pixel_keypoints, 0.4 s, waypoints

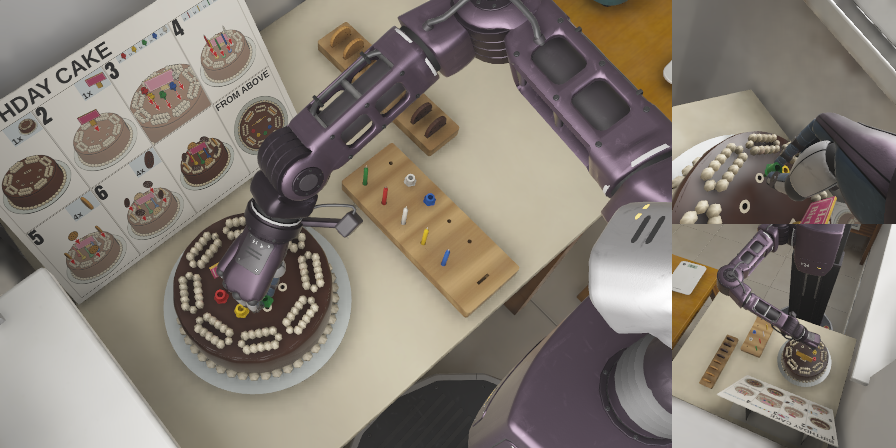R -90 91 891, -2 43 90, -55 75 -37, 2, tips 14 28 104, 13 48 106, 6 38 52, -9 36 47, -18 35 43. Base. Camera 991, -1 -40 -92

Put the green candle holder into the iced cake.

R418556508431602506422619508t501512496i502488495m500499500r500500500l500500500 B500500500
